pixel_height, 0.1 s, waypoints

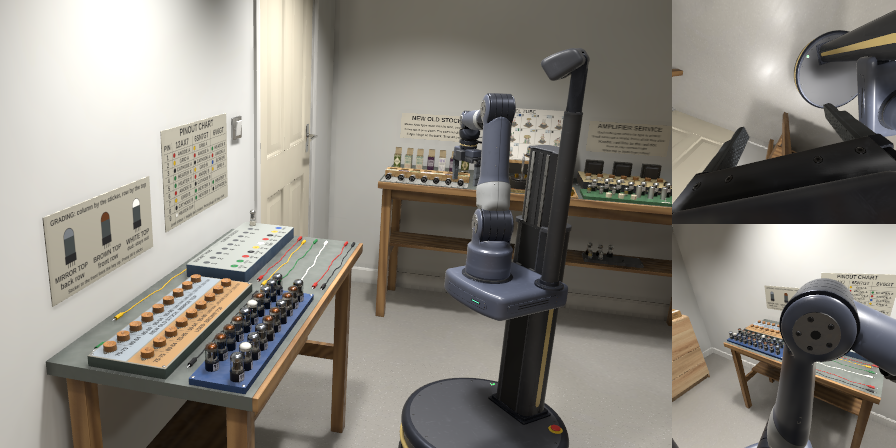R 507 526 2333, 0 100 0, 47 0 -88, 110. Base. Camera 767, 1 29 96, 100 -3 0

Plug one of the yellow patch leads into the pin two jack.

R464179241500500500500 B616558382
